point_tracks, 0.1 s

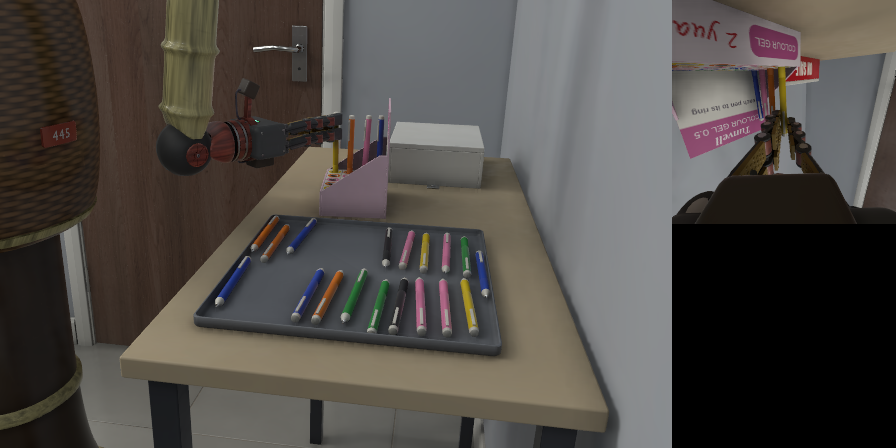R -12 -171 1121, 77 -21 61, -64 -27 72, 9. Base. Camera 347, 2 -94 -34
0: (271.2, 134.0, 1.049)
1: (333.2, 126.7, 1.111)
2: (322.6, 124.0, 1.132)
base: (0.000, 0.000, 0.000)

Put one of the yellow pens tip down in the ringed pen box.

0: (271.4, 134.0, 1.050)
1: (331.7, 127.7, 1.116)
2: (324.4, 125.8, 1.131)
